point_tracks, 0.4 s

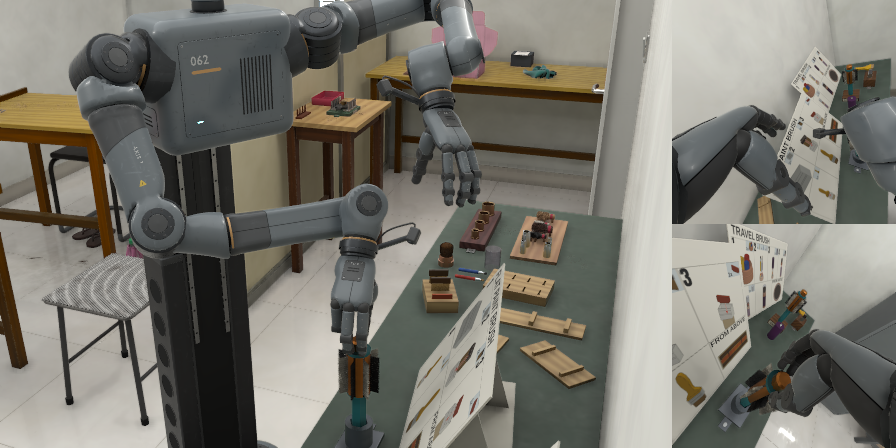R 41 192 1233, 1 92 39, -25 38 -89, 36, tips 17 20 124, 26 73 125, 6 73 125, -13 41 66. L 174 -64 1285, -13 94 32, -46 -34 82, 96, tips 17 13 122, 29 -106 123, 6 -107 125, -18 -107 121. Base. Camera 885, -1 -92 -39
0: (359.1, 273.5, 1.185)
1: (362.8, 328.9, 1.258)
2: (355.4, 346.4, 1.208)
3: (0.017, 0.020, 0.124)
4: (0.026, 0.073, 0.125)
5: (0.006, 0.073, 0.125)
6: (-0.013, 0.041, 0.066)
10: (446.6, 118.7, 1.246)
11: (416.2, 176.7, 1.332)
12: (454.0, 196.8, 1.237)
13: (0.017, 0.013, 0.122)
14: (0.029, -0.106, 0.123)
15: (0.006, -0.107, 0.125)
16: (-0.018, -0.107, 0.121)
base: (0.000, 0.000, 0.000)

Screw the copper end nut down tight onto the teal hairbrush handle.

0: (358.7, 273.5, 1.184)
1: (354.7, 328.8, 1.257)
2: (364.1, 346.4, 1.207)
10: (446.5, 118.7, 1.246)
11: (416.1, 176.7, 1.332)
12: (453.9, 196.8, 1.237)
